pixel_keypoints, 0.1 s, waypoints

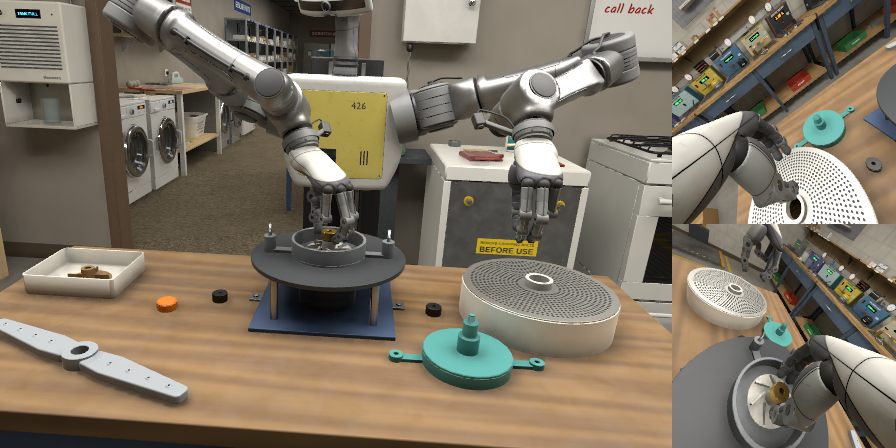R -11 12 879, -4 95 31, 65 26 -71, 40, tips 14 23 134, 26 79 135, 7 79 135, -11 43 71. L 306 7 827, -4 95 31, 6 -31 95, 39, tips 14 -23 134, 26 -78 135, 7 -78 135, -11 -43 71. Base. Camera 1245, 4 -95 -31

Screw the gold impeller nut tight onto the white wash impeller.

R495408500483502498503514503t501504500i500495500m500496500r500500500 L694398500678496503689515497t500500500i501501500m500500500r500500500 B500500500
